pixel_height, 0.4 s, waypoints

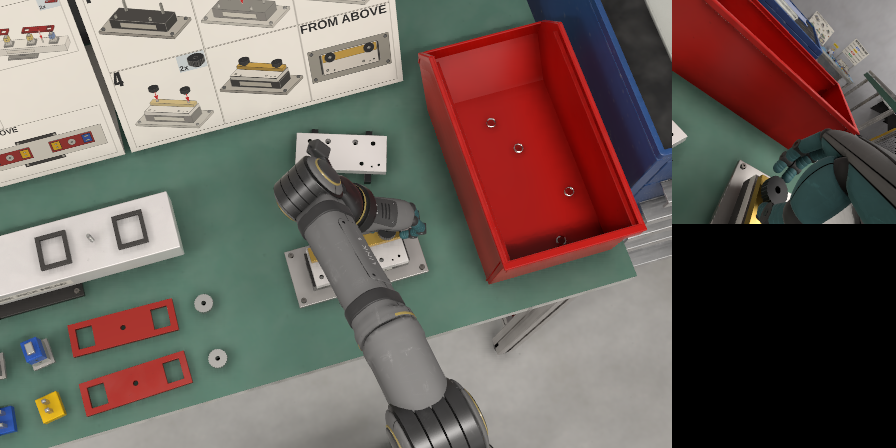R 81 1187 364, -1 100 1, 100 1 -2, 31, tips 12 17 104, 20 61 105, 5 61 105. Base. Camera 1264, 1 95 30, 100 -1 0

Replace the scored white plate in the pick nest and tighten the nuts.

R387228076499533499501t500500500i500500500m500500500 B500500500
